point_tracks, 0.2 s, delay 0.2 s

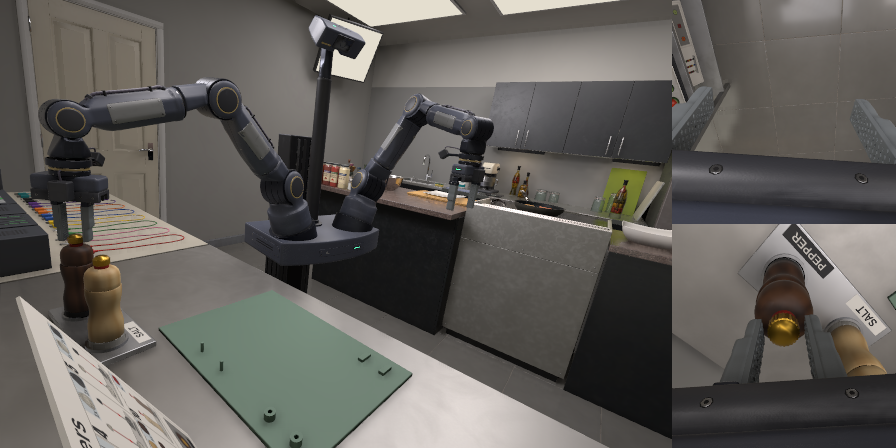R -522 21 664, -12 96 25, 97 6 22, 32. L 380 -58 1007, -11 96 25, 75 -8 66, 110. Base. Camera 1291, 11 -96 -25
0: (69.4, 173.9, 0.634)
1: (59.6, 233.0, 0.658)
2: (89.3, 234.3, 0.670)
10: (468.2, 164.4, 0.977)
11: (470.2, 203.1, 1.050)
12: (448.7, 205.1, 0.965)
base: (0.000, 0.000, 0.000)

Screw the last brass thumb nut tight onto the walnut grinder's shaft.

0: (69.3, 174.1, 0.634)
1: (59.1, 236.6, 0.641)
2: (88.7, 231.3, 0.687)
10: (468.3, 164.4, 0.977)
11: (470.2, 203.2, 1.050)
12: (448.7, 205.1, 0.965)
